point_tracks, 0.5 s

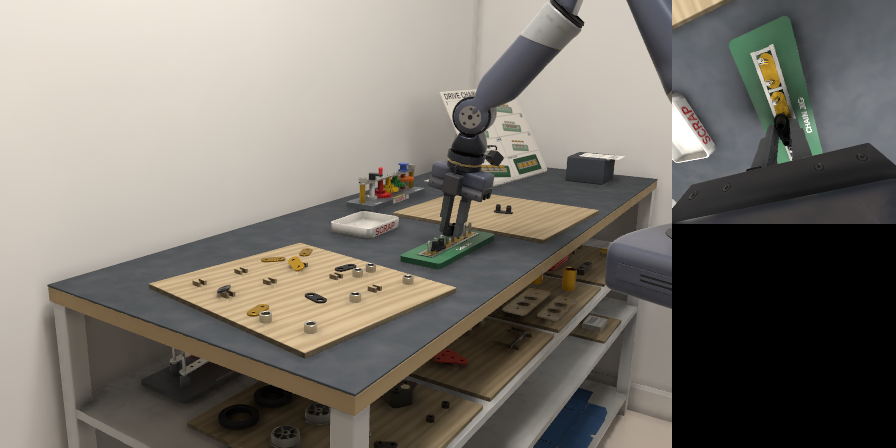R 224 7 1306, -13 93 34, 79 31 -53, 19. Base. Camera 381, 1 -97 -25
0: (462.6, 167.6, 1.265)
1: (441.6, 223.6, 1.317)
2: (459.5, 229.9, 1.296)
base: (0.000, 0.000, 0.000)

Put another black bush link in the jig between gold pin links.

0: (451.7, 169.2, 1.279)
1: (444.6, 229.3, 1.315)
2: (454.0, 230.9, 1.303)
base: (0.000, 0.000, 0.001)
